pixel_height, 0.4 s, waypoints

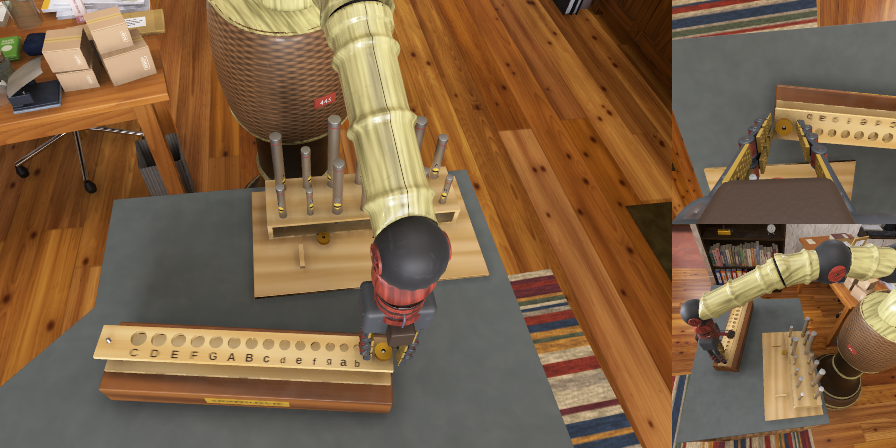R 90 713 279, 0 100 0, -100 0 -10, 39. Camera 860, 2 81 59, 100 -2 0

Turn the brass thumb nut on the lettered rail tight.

R383348147500403500461
